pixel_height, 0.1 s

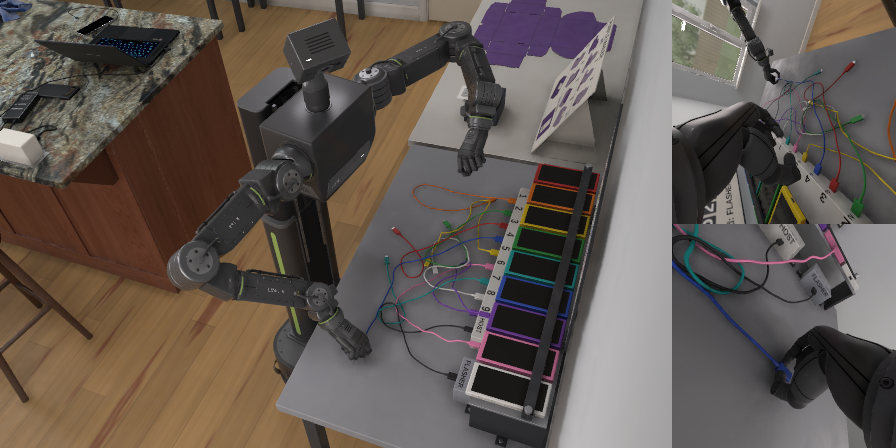R -107 1371 892, -6 99 -12, 90 0 -44, 2, tips 15 28 91, 15 49 92, 5 37 55, -8 34 49, -18 34 44. L 236 1173 1304, 25 94 -25, 71 0 70, 15, tips 14 -20 91, 14 -59 92, 6 -37 62, -8 -34 56, -17 -33 50. Base. Camera 1370, -8 71 70, 99 11 0

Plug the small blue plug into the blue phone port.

R354349024500500500498t503525482i506477481m500500498r500501498l500501499 L474171196500500500499t500500500i500500500m500500500r500500499l500500499
